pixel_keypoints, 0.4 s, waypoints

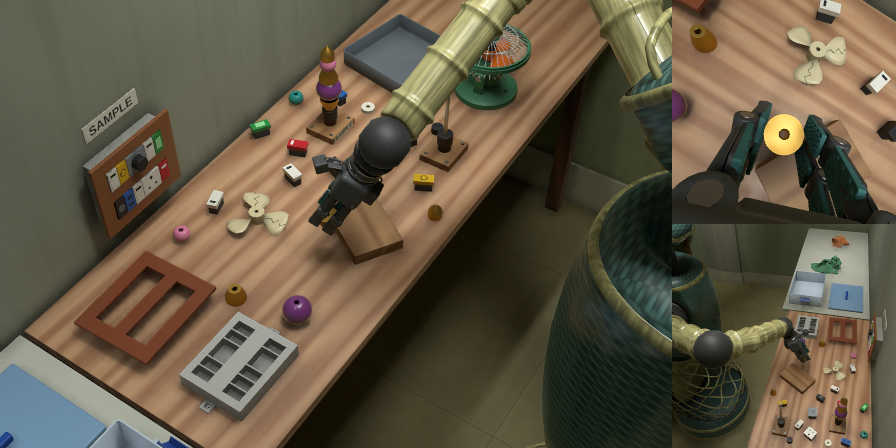R -13 -21 1775, -41 49 77, 35 -70 63, 38. Camera 1396, -3 -68 -73

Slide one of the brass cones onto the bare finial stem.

R585350504550409512566386507
